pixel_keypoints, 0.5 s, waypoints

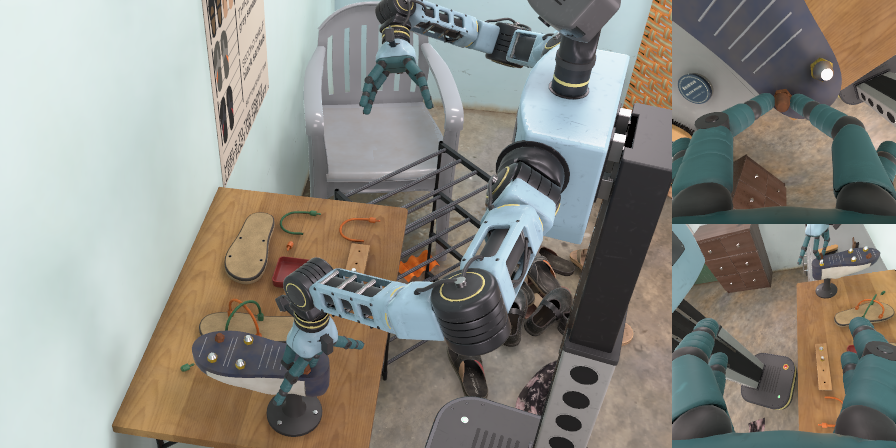R 125 -252 1675, -1 95 -30, -97 6 22, 112, tips 19 -66 131, 19 66 131, -19 66 131, -19 -66 131. L -41 261 1448, -1 75 66, 76 -43 49, 12, tips 18 13 133, 19 -16 132, -19 -91 115, -19 95 113. Base. Camera 1341, 0 -75 -66

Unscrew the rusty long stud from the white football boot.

R559240500591312500528321500 L477635513476697511481708513t500493497i500508498m500500500r500500500 B500500500
